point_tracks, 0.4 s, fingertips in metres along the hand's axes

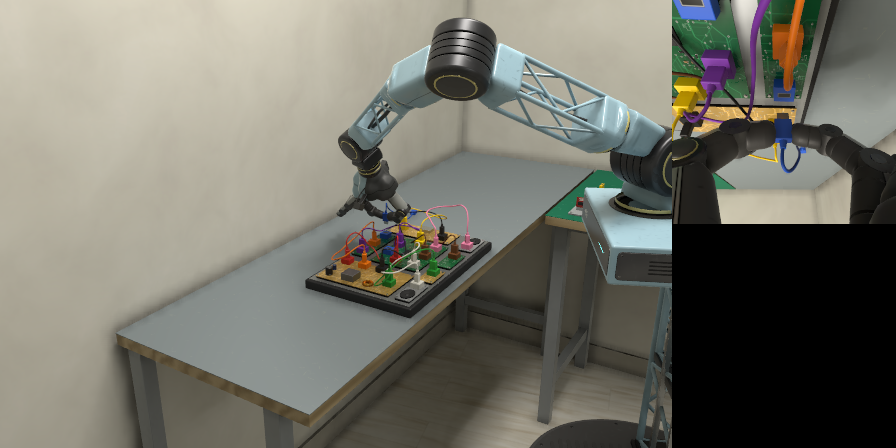R 135 -17 1851, 27 67 69, -82 -21 53, 10, tips 0 -19 157, 30 126 156, 0 15 159, -30 122 159. Base. Camera 739, -3 -93 -36
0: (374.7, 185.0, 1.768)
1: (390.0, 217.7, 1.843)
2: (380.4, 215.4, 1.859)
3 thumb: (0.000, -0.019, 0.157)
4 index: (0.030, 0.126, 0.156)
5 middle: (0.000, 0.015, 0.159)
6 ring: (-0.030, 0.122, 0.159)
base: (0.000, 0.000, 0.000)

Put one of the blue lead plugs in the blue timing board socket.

0: (374.8, 186.0, 1.769)
1: (388.4, 218.3, 1.847)
2: (382.0, 216.8, 1.858)
3 thumb: (0.000, 0.003, 0.143)
5 middle: (0.000, -0.019, 0.134)
6 ring: (-0.030, 0.125, 0.157)
